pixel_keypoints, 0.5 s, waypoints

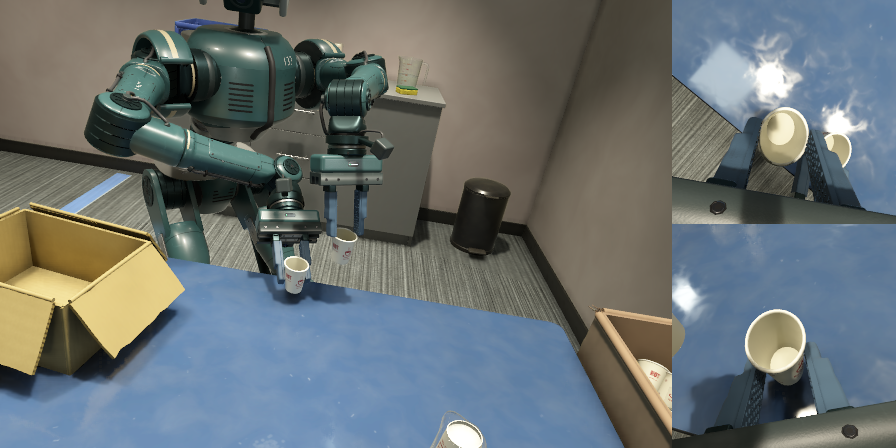R -72 89 881, 15 87 -47, -95 0 -30, 34. L 15 7 848, -2 99 15, -91 5 -42, 39. Camera 511, 14 -89 -43

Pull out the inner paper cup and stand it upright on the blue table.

R410506424438601429409606423 L507425513491534514520531511
